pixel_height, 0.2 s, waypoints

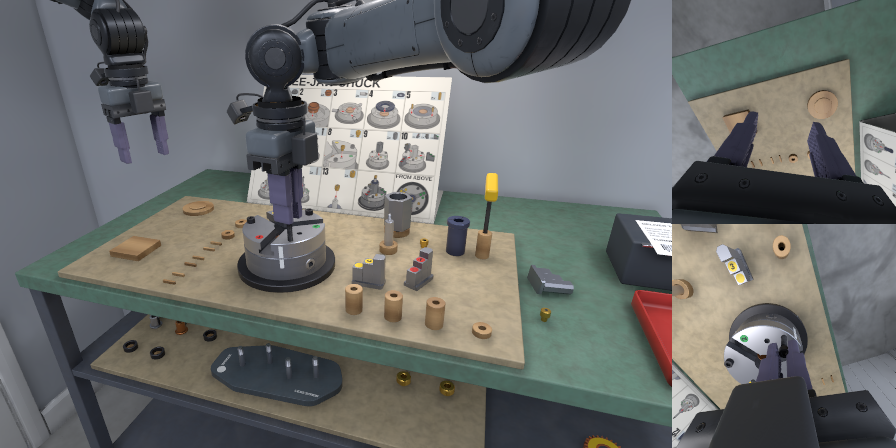R -74 249 569, 0 100 0, -49 0 -87, 12. L -368 223 802, 0 100 0, 69 0 73, 62. Base. Camera 382, -1 43 90, 100 2 0

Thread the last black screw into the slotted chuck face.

R287211131500501500488 L143151159500501500500 B501500500
